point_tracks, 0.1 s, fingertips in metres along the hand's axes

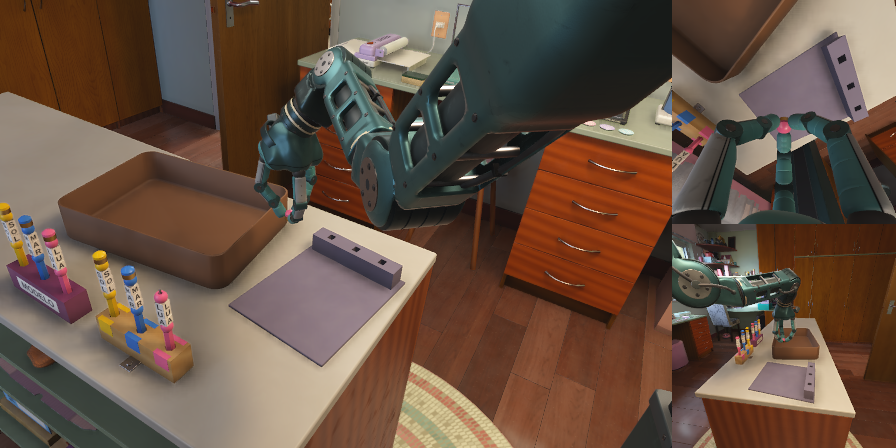R -76 -22 813, -6 82 56, 99 13 -8, 13, tips 0 -15 152, 13 7 152, -13 8 152. Base. Camera 614, 6 -83 -56
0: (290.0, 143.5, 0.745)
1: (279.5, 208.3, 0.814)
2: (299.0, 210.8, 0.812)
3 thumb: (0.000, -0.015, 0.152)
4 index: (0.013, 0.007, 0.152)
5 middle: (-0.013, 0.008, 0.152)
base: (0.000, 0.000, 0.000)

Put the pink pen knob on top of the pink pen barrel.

0: (290.1, 137.2, 0.739)
1: (283.4, 203.5, 0.808)
2: (295.4, 205.0, 0.806)
3 thumb: (0.000, -0.007, 0.148)
4 index: (0.003, 0.002, 0.146)
5 middle: (-0.003, 0.002, 0.146)
